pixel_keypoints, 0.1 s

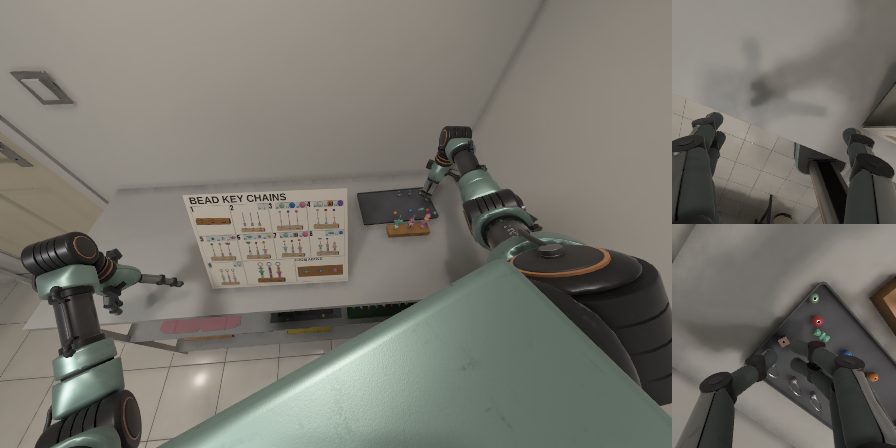R 358 -123 867, 0 58 81, -61 65 -46, 13, tips 0 -16 145, 12 15 147, -12 14 147. L -512 193 611, 0 58 81, 90 -36 26, 126, tips 0 75 145, 12 -74 147, -12 -74 147. Base. Camera 1486, 0 -58 -81

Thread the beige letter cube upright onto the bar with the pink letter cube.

R602415502592450499589454505i500500500m500500500 L277579498 B500500500
